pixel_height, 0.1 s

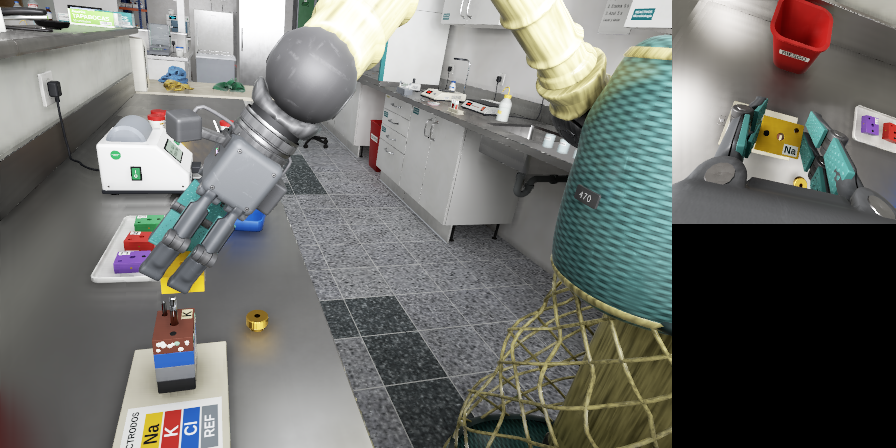R -149 228 384, -56 81 -15, -25 0 97, 53. Camera 413, 4 42 91, 100 -10 0

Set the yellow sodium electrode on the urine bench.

R213255184500500500492
